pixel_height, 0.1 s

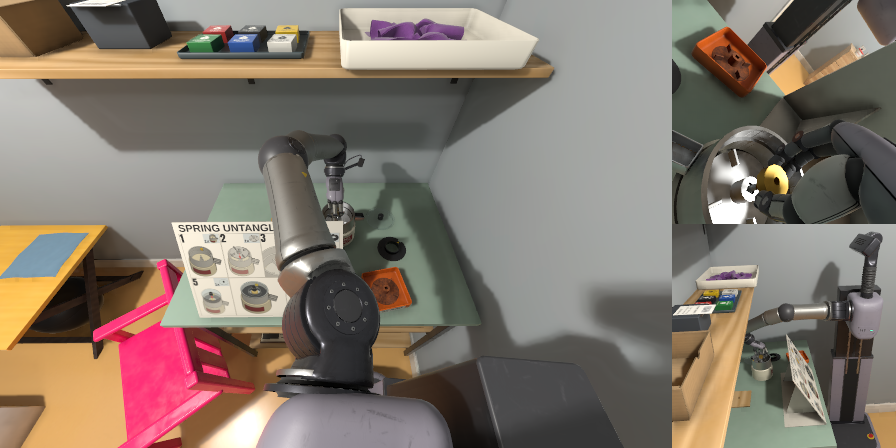R 7 557 498, 0 100 0, -3 0 -100, 20, tips 12 23 104, 20 55 105, 5 56 105, -8 36 47. Base. Head -86 52. Camera 693, 0 78 62, 100 0 0

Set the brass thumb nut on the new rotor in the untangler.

R337210132500500500485t502520493i499490497m501490496r500499501
